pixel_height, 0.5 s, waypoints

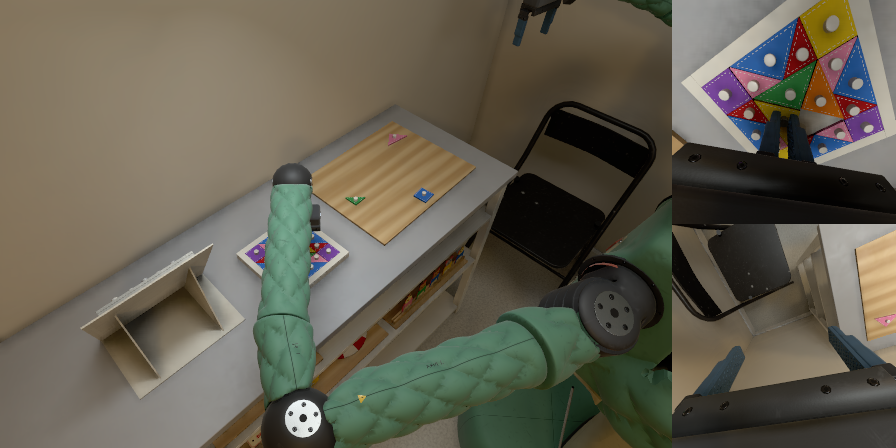R 549 606 1245, 0 100 0, -81 0 -58, 110. L -96 877 708, 0 100 0, -100 0 -3, 11. Camera 912, 0 75 66, 100 1 0

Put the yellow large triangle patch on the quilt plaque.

R530034307500500500500 L299244033500500500497
